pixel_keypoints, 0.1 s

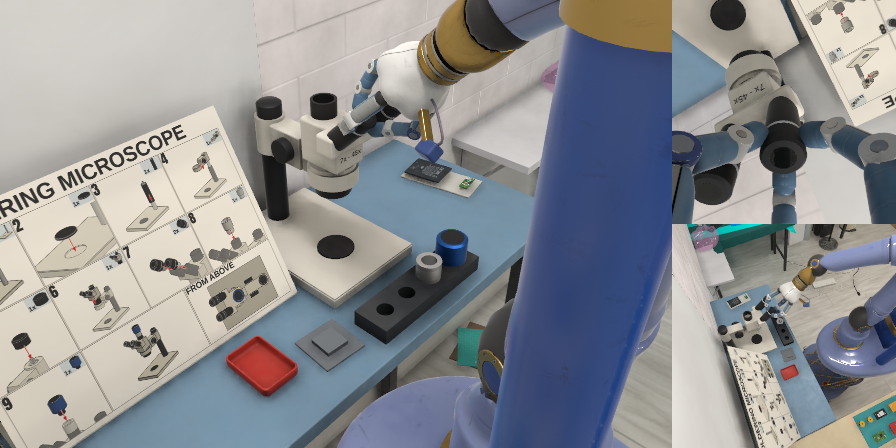R 34 -132 837, -51 28 81, -79 -52 -31, 25, tips 0 -21 144, 17 10 145, -17 10 144. Base. Camera 678, -2 -81 -59

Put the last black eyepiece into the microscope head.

R582276501537355500513329502t500499500i500500501m500501500 B500500500
